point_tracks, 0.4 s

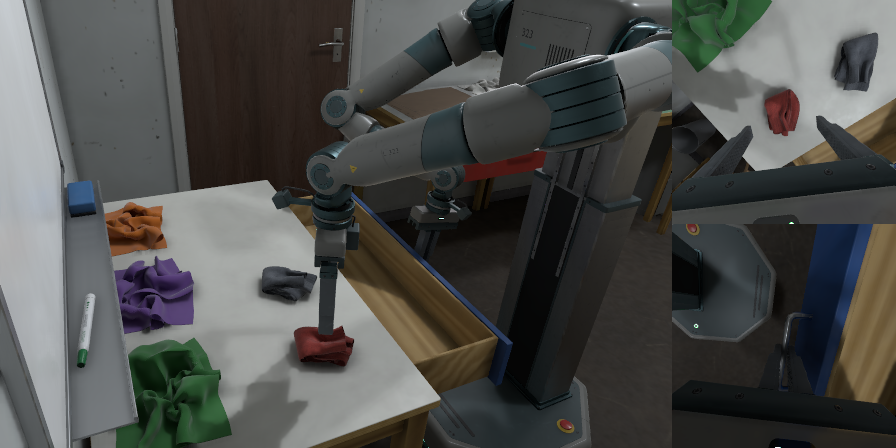R 224 109 1398, -21 89 41, -88 1 -48, 12. L -14 140 921, -5 87 49, 4 -49 87, 118. Base. Camera 1469, 5 -87 -49
0: (431.2, 224.1, 1.349)
1: (423.0, 263.3, 1.406)
2: (413.6, 263.9, 1.391)
10: (329.9, 244.5, 0.862)
11: (328.7, 279.3, 0.981)
12: (324.8, 327.9, 0.861)
base: (0.000, 0.000, 0.000)

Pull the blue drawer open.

0: (435.0, 223.3, 1.355)
1: (426.2, 262.4, 1.411)
2: (418.5, 262.9, 1.398)
10: (329.9, 244.4, 0.862)
11: (328.7, 279.2, 0.982)
12: (324.7, 327.8, 0.861)
